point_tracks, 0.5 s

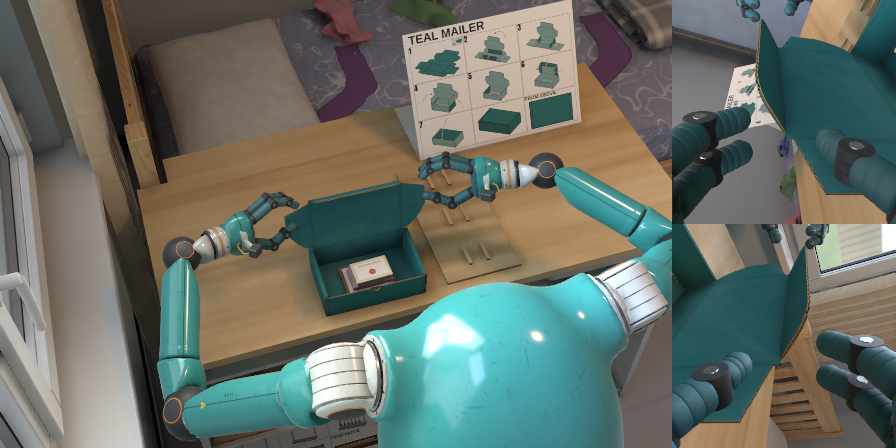R 187 -82 1839, -98 10 16, -18 -80 -58, 39, tips 0 -28 145, 12 28 147, -12 28 147. L -92 -16 1799, 84 -32 44, 3 83 56, 39, tips 0 28 145, 12 -28 146, -12 -27 147. Base. Camera 2374, -3 -64 -76
0: (486.9, 176.1, 1.820)
1: (428.9, 194.5, 1.856)
2: (425.5, 170.7, 1.822)
3: (0.000, -0.028, 0.145)
4: (0.012, 0.028, 0.147)
5: (-0.012, 0.028, 0.147)
10: (235.0, 234.8, 1.746)
11: (289.4, 227.2, 1.815)
12: (287.7, 202.4, 1.782)
13: (0.000, 0.028, 0.145)
14: (0.012, -0.028, 0.146)
15: (-0.012, -0.027, 0.147)
base: (0.000, 0.000, 0.000)

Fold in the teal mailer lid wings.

0: (486.3, 146.0, 1.843)
1: (435.4, 177.5, 1.883)
2: (432.1, 170.0, 1.827)
4: (0.012, 0.028, 0.146)
5: (-0.012, 0.028, 0.146)
10: (217.9, 207.5, 1.763)
11: (271.5, 215.8, 1.835)
12: (281.2, 205.4, 1.783)
13: (0.000, 0.029, 0.145)
14: (0.012, -0.029, 0.147)
